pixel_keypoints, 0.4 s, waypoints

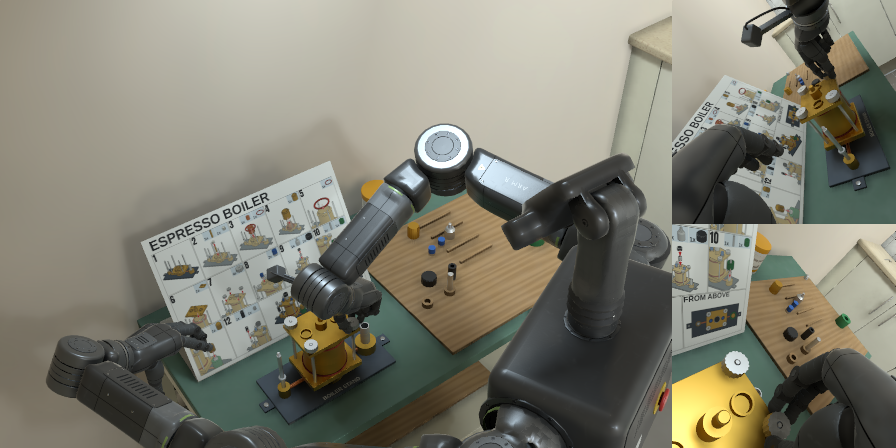R 29 179 1497, 7 72 69, 51 -62 60, 16, tips 14 32 124, 24 63 125, 6 62 125, -10 43 56, -22 42 51. L -257 247 1363, 24 57 79, -60 73 -34, 96, tips 15 12 123, 21 -106 124, 4 -106 125, -13 -107 122, -28 -104 102. Base. Camera 1281, -6 -75 -66

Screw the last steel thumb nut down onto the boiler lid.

R510577500510656499518631502t500499500i500501500m500501500r500500500l501499501 L317669500323759500369678500 B500500500
